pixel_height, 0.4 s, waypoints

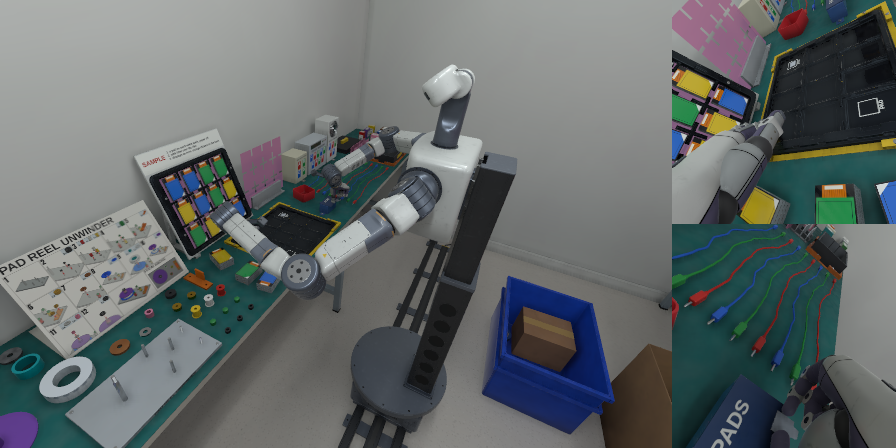R 54 807 1418, 1 100 2, 45 -2 89, 7, tips 18 31 107, 18 61 108, 6 45 65, -10 43 57, -22 41 52. L -281 724 905, 0 100 0, 6 0 -100, 28, tips 55 -104 74, 26 -141 101, 4 -154 102, -18 -145 97, -40 -124 84. Base. Camera 854, 4 55 83, 100 -6 0

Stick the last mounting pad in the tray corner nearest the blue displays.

R325207065500451500493t500502498i500496499m500499501r500500500l500500500 L243246130500500500501t500500500i500497496m500500500r500500501l500500501
